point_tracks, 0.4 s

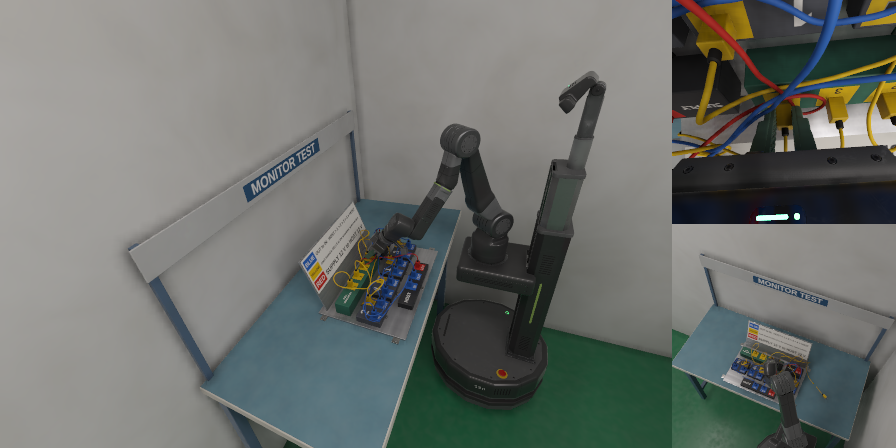R 143 129 1355, -45 57 69, -45 52 -73, 17. Base. Camera 920, -13 -84 -52
0: (384.1, 238.3, 1.272)
1: (370.0, 250.7, 1.368)
2: (366.8, 255.7, 1.341)
base: (0.000, 0.000, 0.000)

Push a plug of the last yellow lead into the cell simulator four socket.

0: (383.9, 240.1, 1.279)
1: (369.4, 253.6, 1.368)
2: (367.7, 256.4, 1.354)
